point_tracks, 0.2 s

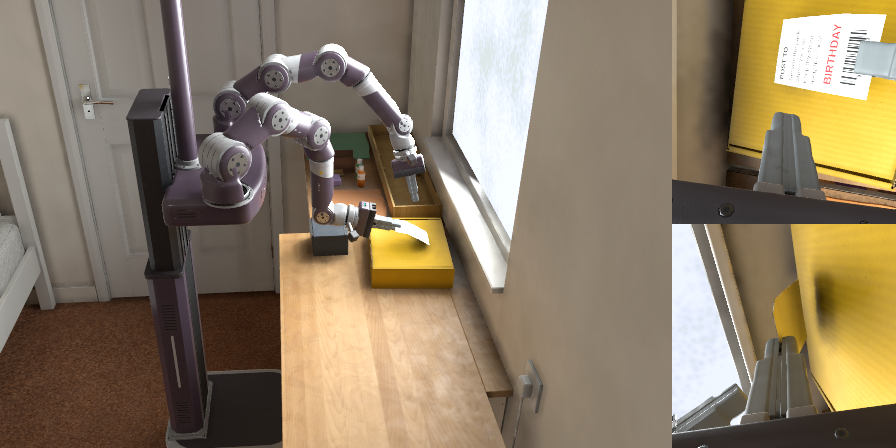R 180 4 2088, 98 19 11, -21 84 49, 0. L 239 -82 2120, 23 94 25, -97 20 14, 0. Base. Camera 1209, 0 -86 -51
0: (356.2, 216.9, 2.075)
1: (396.1, 221.5, 2.083)
2: (394.4, 227.3, 2.093)
10: (405.7, 157.8, 2.089)
11: (410.5, 196.6, 2.121)
12: (417.0, 195.2, 2.118)
base: (0.000, 0.000, 0.000)

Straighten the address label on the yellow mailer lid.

0: (356.7, 217.4, 2.076)
1: (396.6, 222.5, 2.084)
2: (394.6, 228.6, 2.095)
10: (408.7, 163.5, 2.079)
11: (413.1, 202.0, 2.115)
12: (420.3, 200.6, 2.112)
